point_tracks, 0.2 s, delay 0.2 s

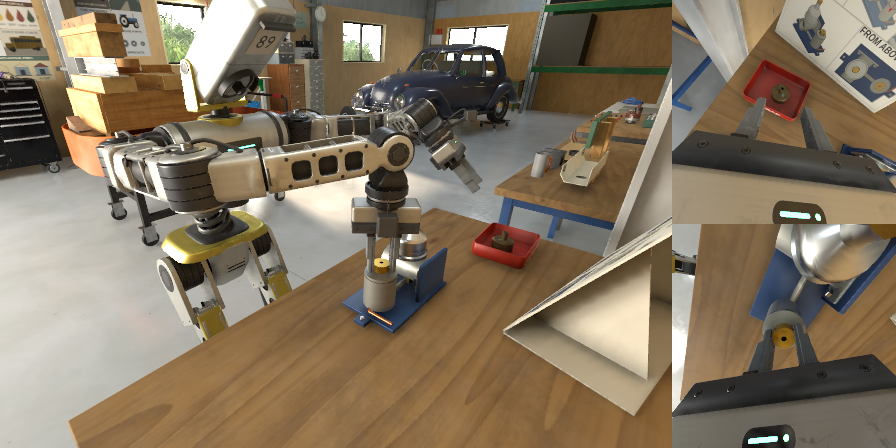R 82 73 622, 0 90 43, 100 1 -1, 27. L 333 -98 827, 64 77 3, -43 39 -82, 50. Base. Camera 1317, 0 -90 -43
0: (384.7, 201.5, 0.571)
1: (367.3, 263.2, 0.623)
2: (393.5, 263.4, 0.622)
10: (442.4, 143.2, 0.824)
11: (472.4, 186.5, 0.799)
12: (475.3, 177.9, 0.856)
base: (0.000, 0.000, 0.000)

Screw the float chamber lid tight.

0: (384.7, 201.5, 0.570)
1: (376.8, 260.7, 0.630)
2: (384.1, 265.7, 0.615)
10: (442.5, 143.2, 0.824)
11: (472.5, 186.5, 0.799)
12: (475.3, 178.0, 0.856)
